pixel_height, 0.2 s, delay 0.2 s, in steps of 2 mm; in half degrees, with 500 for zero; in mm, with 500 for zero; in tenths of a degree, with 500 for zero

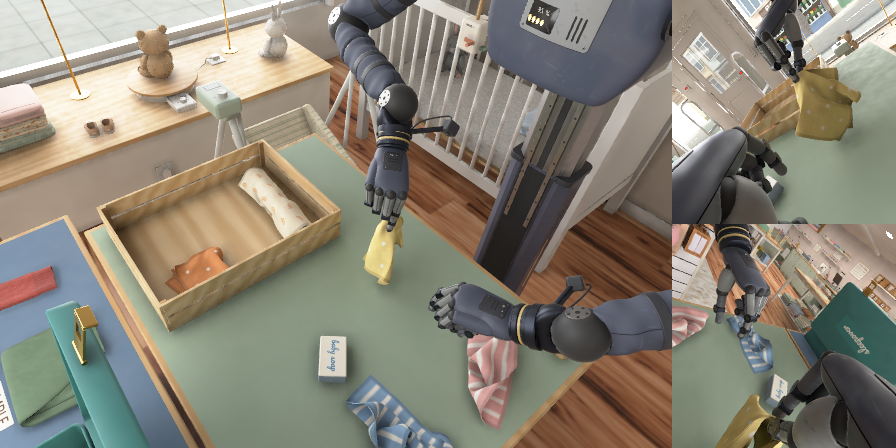R 121 631 606, -7 97 -25, -10 -26 -96, 0, tips 15 37 125, 17 51 126, 7 45 63, -10 43 56, -22 42 51. L 216 686 435, -31 93 21, 76 38 -54, 30, tips 15 -16 124, 15 -78 125, 7 -44 75, -10 -40 66, -22 -40 59. Base. Camera 1604, 2 72 69, 100 -3 0

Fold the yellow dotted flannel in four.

R382217497493522491501t503525490i505477490m500500500r500500500l500500500 L447318459500500500501t500500500m500500500l500500500 B500500500
